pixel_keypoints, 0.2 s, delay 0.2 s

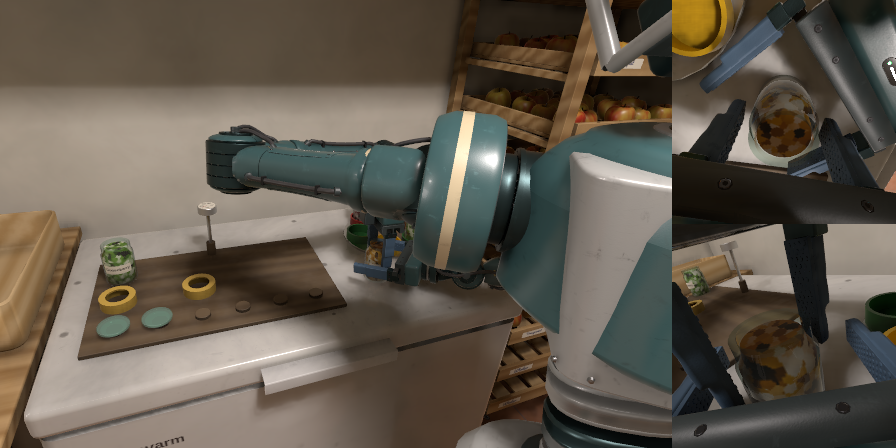R 73 68 888, -91 -13 39, 41 -40 82, 108. L 92 61 873, -4 89 46, 29 45 -85, 69. Base. Camera 506, 5 -89 -45

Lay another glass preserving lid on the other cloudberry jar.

R586559500522566500541526500 L547430471550526475534498471 B500500500
